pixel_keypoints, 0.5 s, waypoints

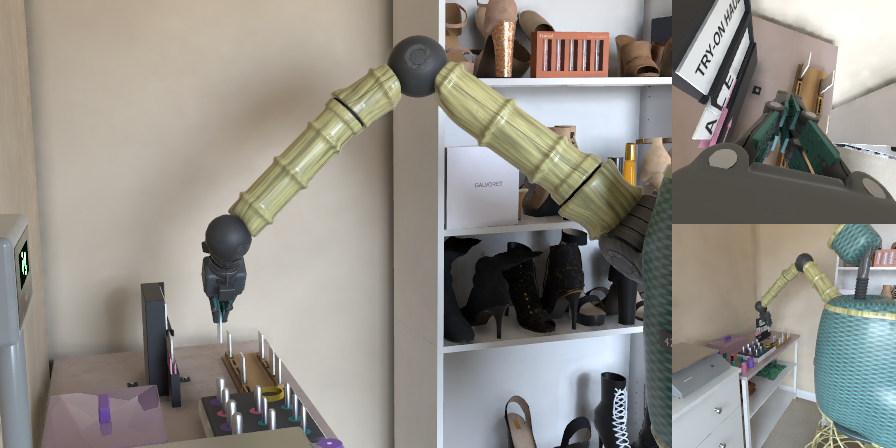R -243 176 1706, -18 66 73, 96 -5 28, 3. Base. Camera 605, -1 -99 -15

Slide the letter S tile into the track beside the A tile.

R353587441346642445354641444
